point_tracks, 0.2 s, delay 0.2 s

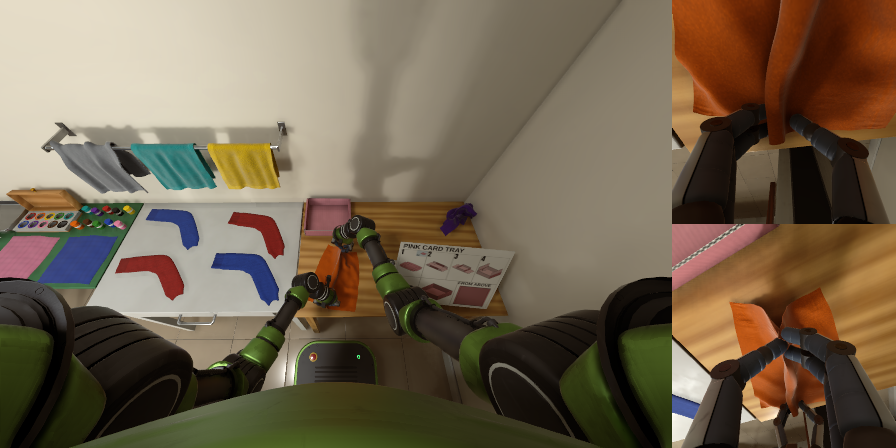R 30 109 1028, 0 54 84, 94 28 -18, 0, tips 0 -5 141, 12 6 144, -12 6 144. L -39 344 973, 0 54 84, 97 19 -12, 12, tips 0 15 143, 12 -14 144, -12 -15 144. Base. Head 0 57. Camera 1020, 0 -54 -84
0: (342.2, 233.8, 0.927)
1: (339.5, 246.2, 1.030)
2: (343.6, 247.5, 1.026)
3: (0.000, -0.005, 0.141)
4: (0.012, 0.006, 0.144)
5: (-0.012, 0.006, 0.144)
10: (324.9, 294.9, 0.871)
11: (329.6, 303.1, 0.971)
12: (322.4, 301.3, 0.975)
13: (0.000, 0.015, 0.143)
14: (0.012, -0.014, 0.144)
15: (-0.012, -0.015, 0.144)
base: (0.000, 0.000, 0.000)
head: (-0.001, 1.002)

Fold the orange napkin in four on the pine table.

0: (342.2, 233.7, 0.927)
1: (339.4, 246.1, 1.030)
2: (343.6, 247.4, 1.027)
3: (0.000, 0.007, 0.135)
4: (0.012, -0.004, 0.140)
5: (-0.012, -0.004, 0.139)
10: (324.9, 294.9, 0.872)
11: (332.4, 303.8, 0.970)
12: (319.6, 300.7, 0.977)
13: (0.000, 0.028, 0.146)
14: (0.012, -0.028, 0.147)
15: (-0.012, -0.028, 0.147)
